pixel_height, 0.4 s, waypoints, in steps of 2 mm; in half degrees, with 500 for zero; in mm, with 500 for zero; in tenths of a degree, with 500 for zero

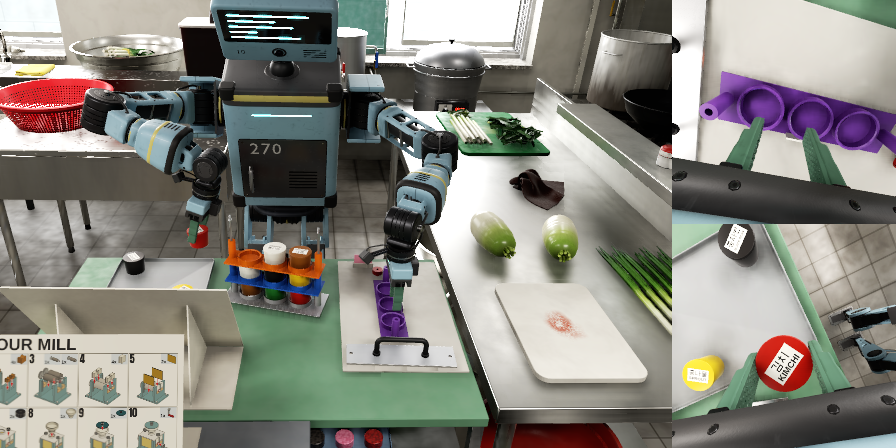R -349 757 1337, -25 97 6, 19 -1 98, 55. L 169 823 1148, 0 100 1, -4 -1 100, 46. Base. Camera 1733, 1 47 88, 100 -3 0

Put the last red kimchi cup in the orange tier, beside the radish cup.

R242216523499449499493 L395298455 B500500500
